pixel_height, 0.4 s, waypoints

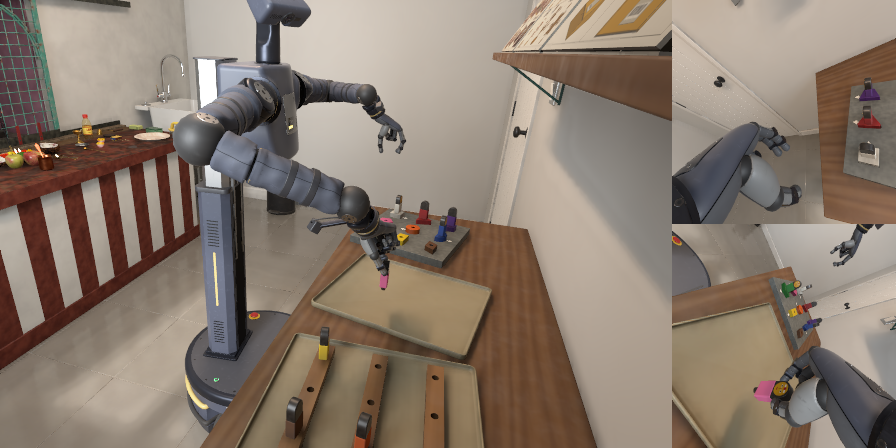R 139 475 894, 42 90 -10, 22 0 98, 12, tips 15 29 124, 15 66 125, 7 45 63, -10 43 56, -22 42 51. L 223 355 1601, 0 100 0, -97 0 -22, 51, tips 15 -13 124, 24 -79 125, 6 -80 125, -10 -40 66, -21 -39 60. Base. Camera 597, 2 39 92, 100 -5 0

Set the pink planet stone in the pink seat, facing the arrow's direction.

R384246124500508500488t501514496i502486496m500500500r500501500l500500500 L389149242500500500501t500500500i500500500r500500499l500500500
